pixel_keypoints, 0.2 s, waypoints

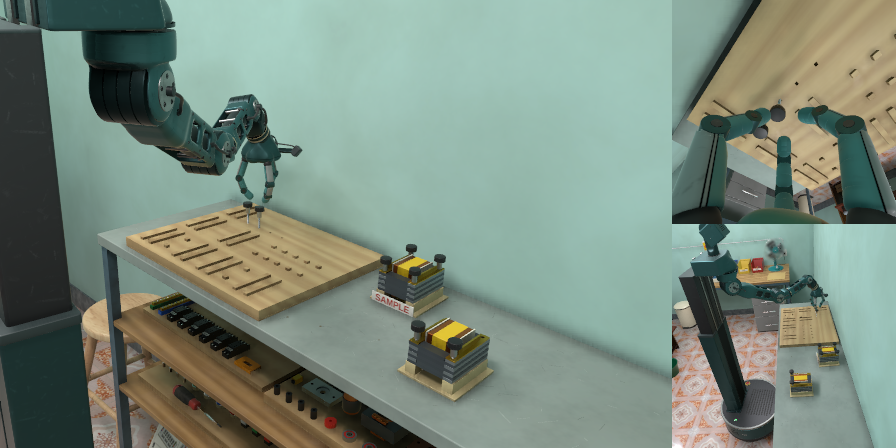R -196 -77 1672, -5 94 35, -50 28 -82, 38, tips 0 -27 152, 24 14 152, -23 13 153. Base. Camera 665, 5 -93 -36

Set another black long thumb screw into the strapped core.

R424386504430448505417457505t500501500i500501500m500500500 B500500500
